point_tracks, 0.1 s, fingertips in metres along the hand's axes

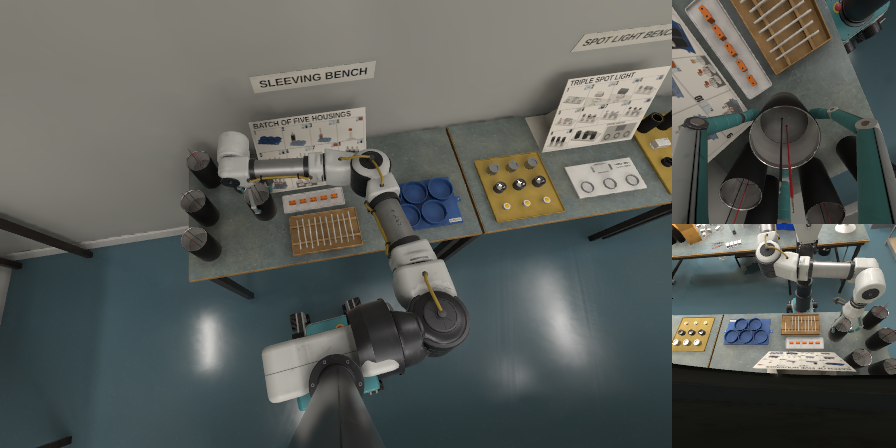R -274 -94 1098, 0 36 93, -79 57 -22, 83, tips 0 -47 199, 42 25 199, -40 24 200. Base. Camera 1157, 0 -36 -93
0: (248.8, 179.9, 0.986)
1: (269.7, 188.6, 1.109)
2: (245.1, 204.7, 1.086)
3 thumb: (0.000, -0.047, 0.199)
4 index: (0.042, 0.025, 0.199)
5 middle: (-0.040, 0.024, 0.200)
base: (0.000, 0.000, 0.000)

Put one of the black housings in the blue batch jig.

0: (248.3, 180.0, 0.985)
1: (267.5, 189.9, 1.106)
2: (246.5, 203.6, 1.087)
3 thumb: (0.000, -0.026, 0.196)
4 index: (0.015, 0.007, 0.194)
5 middle: (-0.014, 0.007, 0.194)
base: (-0.002, -0.006, -0.057)
